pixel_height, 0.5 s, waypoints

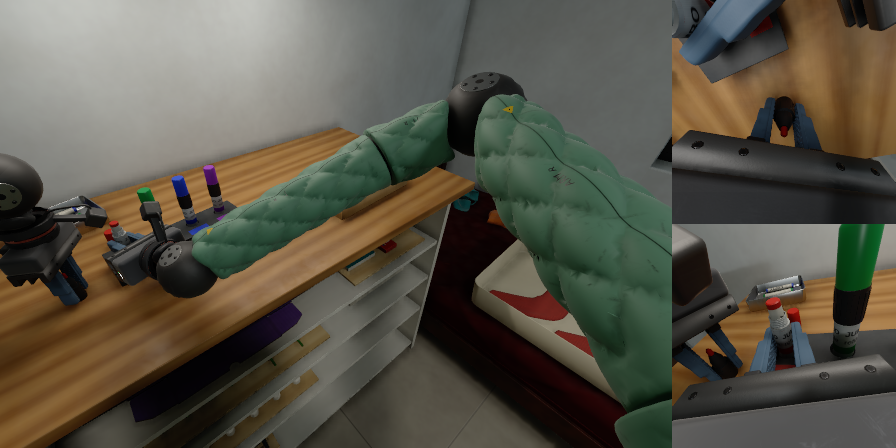R -401 381 456, -84 17 51, 52 0 85, 20. L -454 419 370, 0 100 0, 20 0 -98, 24. Base. Camera 437, 0 59 81, 100 -1 0

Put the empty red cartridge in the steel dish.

R122241057500500500480 L070285030500500500511 B500500500
